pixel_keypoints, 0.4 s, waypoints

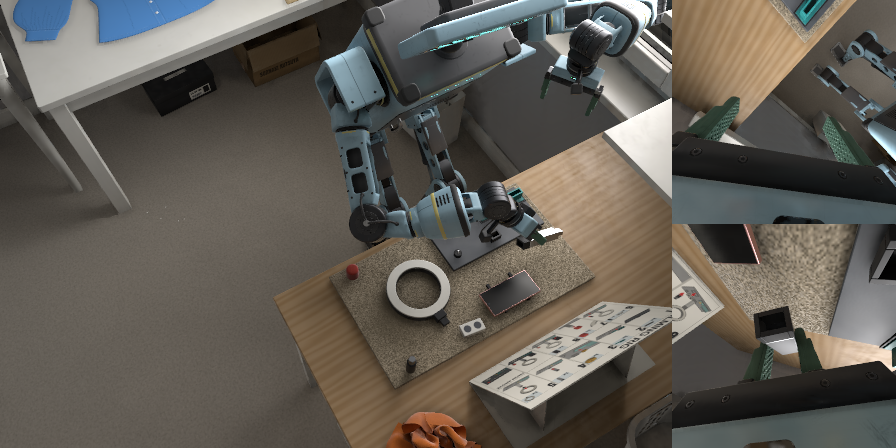R 525 34 1595, 68 44 58, -41 -44 80, 29. L 596 -316 1576, 5 51 86, -85 -43 31, 110. Base. Camera 2267, -5 -51 -86

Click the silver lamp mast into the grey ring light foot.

R665459498690503500683504485 L741266500704303500752331500
